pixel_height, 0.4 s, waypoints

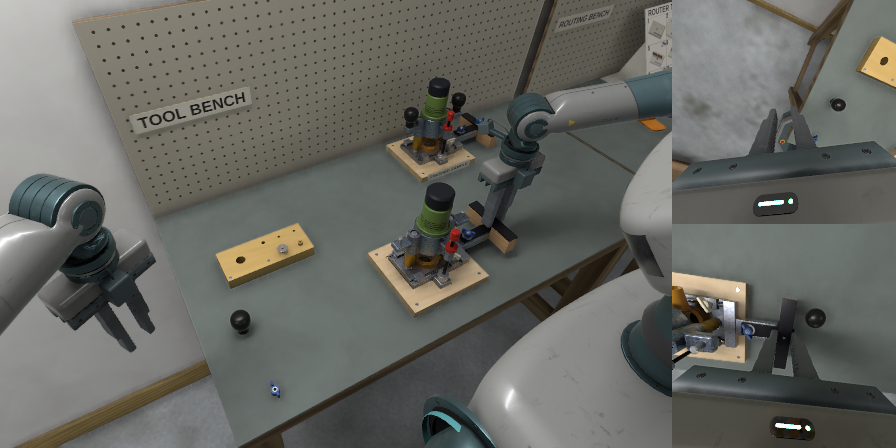R 358 692 700, 0 100 0, 88 1 47, 25. L -302 590 346, 0 100 0, 52 0 85, 26. Base. Camera 761, 0 71 70, 100 0 0

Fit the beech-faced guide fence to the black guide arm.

R491220058500500500476 L135332171500500500500 B500500500
